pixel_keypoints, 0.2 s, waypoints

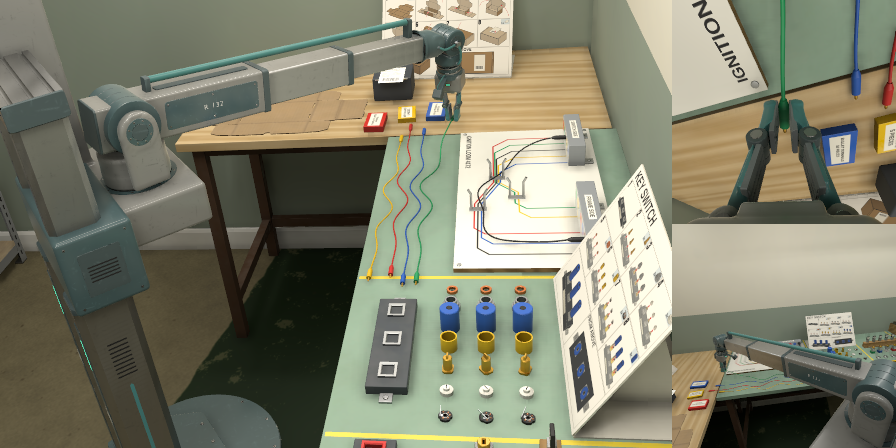R 321 -300 2175, 16 75 64, -91 -14 40, 10. Base. Camera 1005, -12 -84 -53

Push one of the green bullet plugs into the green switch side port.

R624279492631337492625336492 B500500500
